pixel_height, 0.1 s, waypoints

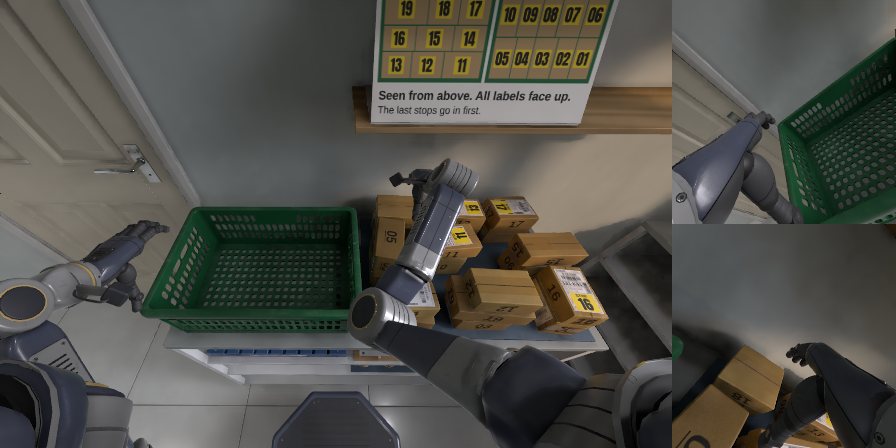R 224 509 521, 0 99 14, 8 -14 99, 96, tips 15 -18 121, 21 111 121, 4 111 122, -13 112 118, -28 110 99. L -385 468 272, 0 97 25, 0 25 -97, 96, tips 15 37 106, 21 -130 107, 4 -130 108, -13 -131 104, -31 -125 83. Base. Head 0 50. Camera 749, 0 77 64, 100 0 0

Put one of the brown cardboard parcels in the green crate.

R404195209497500500500t500500500i500500500r500500500l500500500 L155266281499500500500t500500499m500500500r500500500l500500500 B500501500 E501500
